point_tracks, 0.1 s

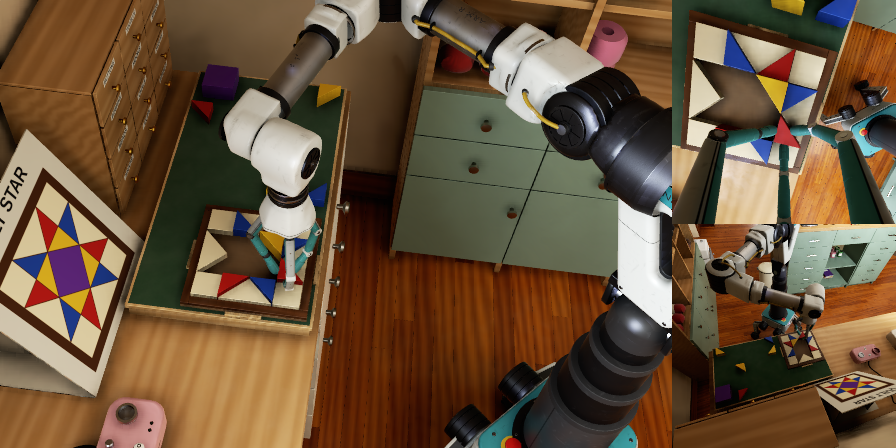R -83 81 1329, -6 62 78, 93 33 -18, 22, tips 0 -18 199, 15 8 199, -15 8 199. Base. Camera 1165, 6 -61 -79
0: (286.1, 227.6, 1.235)
1: (273.5, 267.5, 1.333)
2: (296.7, 276.1, 1.325)
3: (0.000, -0.018, 0.199)
4: (0.015, 0.008, 0.199)
5: (-0.015, 0.008, 0.199)
base: (0.000, 0.000, 0.000)

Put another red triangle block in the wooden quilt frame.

0: (286.2, 227.6, 1.235)
1: (277.6, 268.9, 1.332)
2: (292.7, 274.5, 1.327)
3: (0.000, -0.014, 0.198)
4: (0.006, 0.004, 0.196)
5: (-0.007, 0.005, 0.197)
